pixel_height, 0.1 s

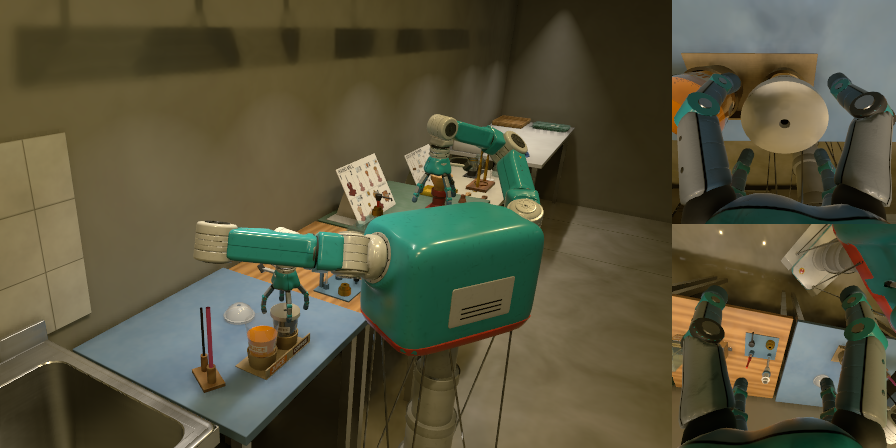R 324 505 1547, 0 100 0, -89 0 -45, 126, tips 0 -73 123, 72 0 123, 0 72 123, -72 0 123. L -116 804 1355, -1 100 0, -26 0 96, 107, tips 0 61 124, 60 0 123, 0 -60 123, -60 0 123. Base. Camera 930, 2 37 93, 100 -4 0

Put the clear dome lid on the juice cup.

R433195425r500500500 L282297153500500500515t500508500i507500500m500492500r492500500 B500500500
